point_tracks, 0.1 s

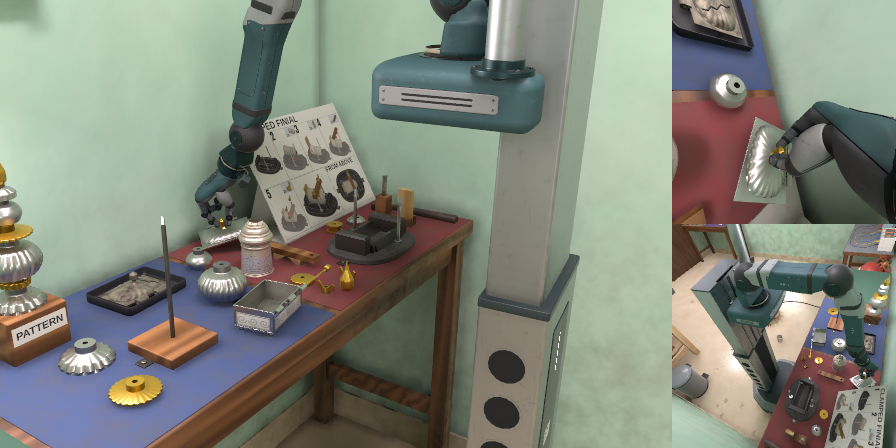R -266 -5 1570, 18 79 59, -98 11 15, 3, tips 15 33 124, 16 58 125, 6 44 64. Base. Camera 611, 1 -94 -35
0: (205.3, 178.0, 1.499)
1: (224.9, 220.4, 1.568)
2: (215.5, 221.5, 1.571)
3: (0.015, 0.033, 0.124)
4: (0.016, 0.058, 0.125)
5: (0.006, 0.044, 0.064)
base: (0.000, 0.000, 0.000)

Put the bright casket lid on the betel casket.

0: (199.5, 180.2, 1.482)
1: (222.4, 218.1, 1.562)
2: (214.2, 220.8, 1.562)
3: (0.016, 0.045, 0.120)
4: (0.018, 0.047, 0.121)
5: (0.006, 0.045, 0.063)
